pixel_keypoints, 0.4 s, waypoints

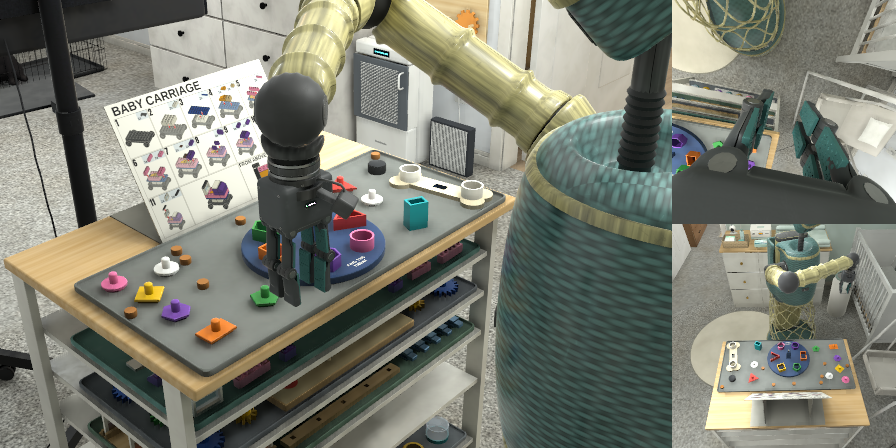R -47 72 1115, 2 89 46, -74 32 -59, 38. Base. Camera 871, -2 -88 -47

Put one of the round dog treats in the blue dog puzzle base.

R420428620442534608407546624 B500500500
